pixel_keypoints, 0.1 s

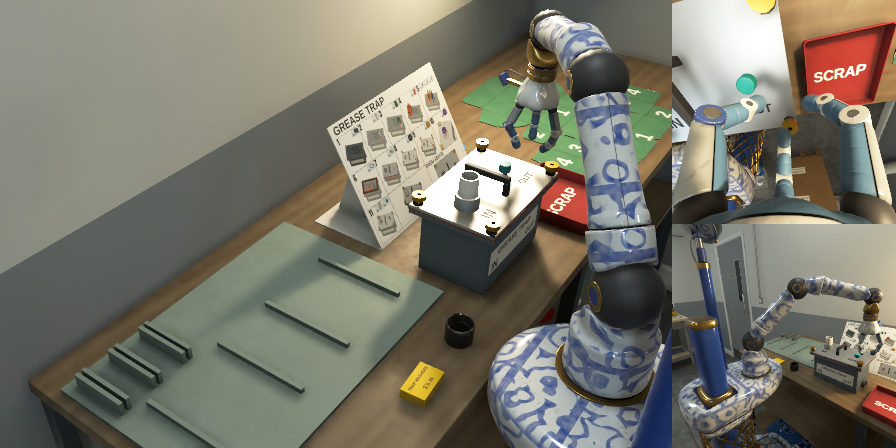R 421 -180 1648, 1 81 59, 98 -13 16, 47, tips 0 -32 147, 27 16 147, -27 16 147. Base. Camera 1057, -1 -81 -59

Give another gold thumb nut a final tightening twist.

R678290516658369513684361518t500500500i500500500m500500500 B500500500
